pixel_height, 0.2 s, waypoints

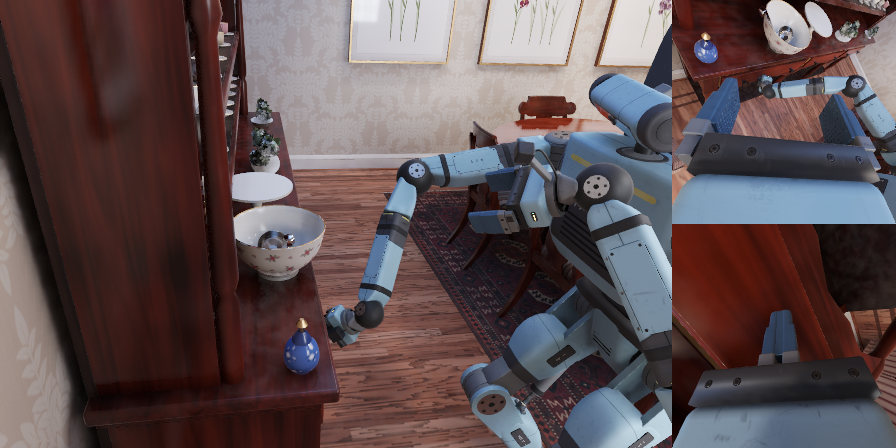R -8 869 1023, -72 65 25, 61 76 -21, 0. L 269 321 730, -74 39 55, 43 -36 83, 94. Camera 931, 2 46 89, 100 -4 0

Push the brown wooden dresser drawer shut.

R318334062500500500500 L486200610
